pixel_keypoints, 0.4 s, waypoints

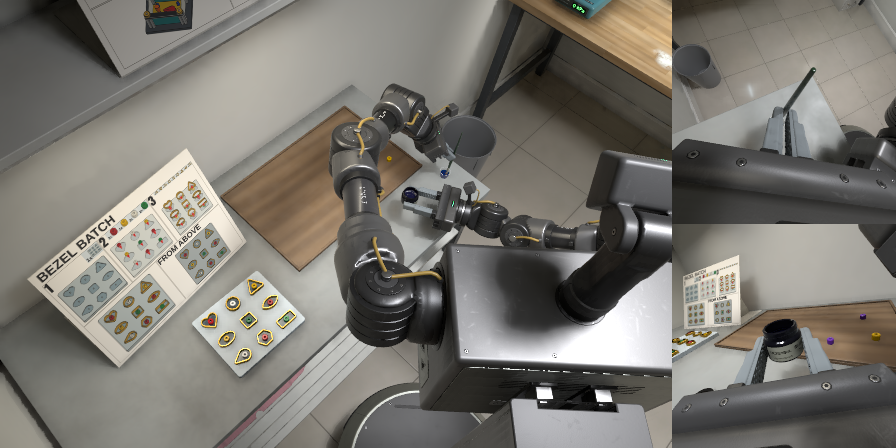R 190 -67 1428, -95 -27 12, 30 -81 50, 42. L 303 -186 1491, 60 34 72, 14 85 -51, 5. Base. Camera 1267, 4 -52 -86

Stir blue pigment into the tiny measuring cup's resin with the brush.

R618479500571472502575448498 L590364500613398501611391499 B500500500
